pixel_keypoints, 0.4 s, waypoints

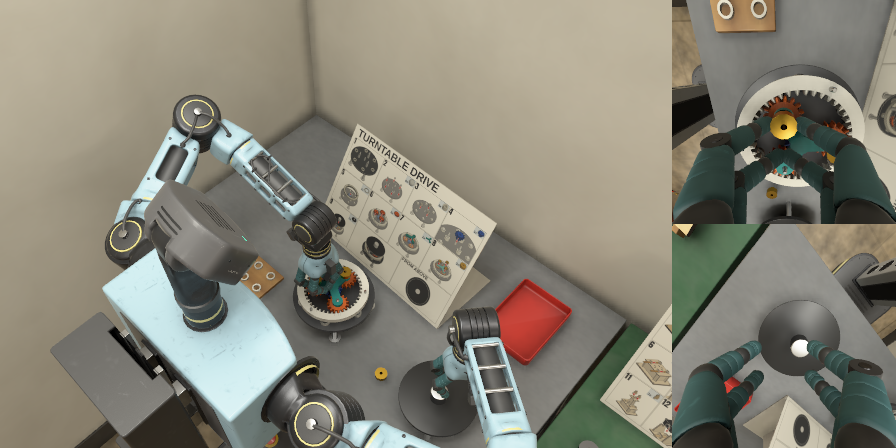R 240 307 1219, 4 62 79, -100 4 2, 46, tips 19 -31 131, 19 31 131, -19 31 131, -19 -31 131. L -34 134 1422, 4 62 79, 72 -56 40, 19, tips 19 18 130, 19 -18 131, -19 -6 126, -19 5 126. Base. Camera 1310, -4 -61 -79

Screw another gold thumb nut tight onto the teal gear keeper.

R630694500638735500607737500i500500500m500500500r500500500 L473543498481591491472588505t499480491i500530484m500516491r500485491 B500500500
